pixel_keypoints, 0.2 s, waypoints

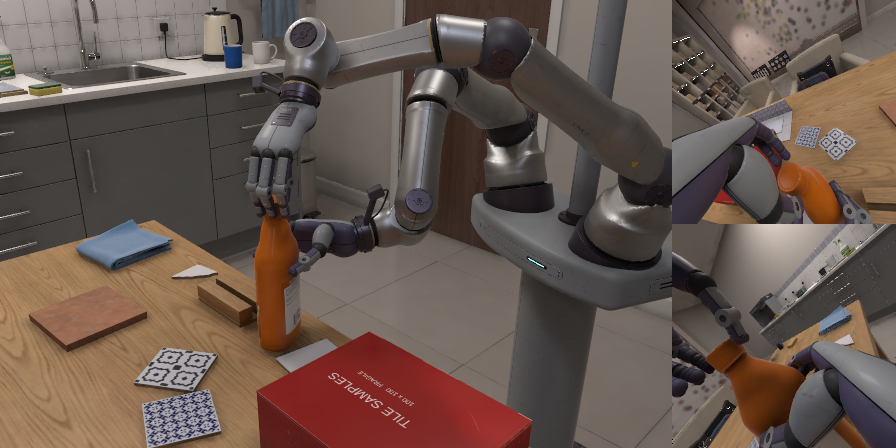R -100 62 1025, -62 49 -62, -77 -23 59, 60, tips 17 6 137, 25 82 137, 5 83 138, -15 86 134. L -94 -36 975, 0 92 39, 34 -36 87, 51, tips 16 -17 137, 26 -85 138, 5 -85 138, -15 -85 134. Camera 589, -1 -92 -38

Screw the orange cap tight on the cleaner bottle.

R484501501453562505425547496t501542492i500483496m500489497r499495499 L436351500448452502428476498t500500500i500500500m500500500r500501500
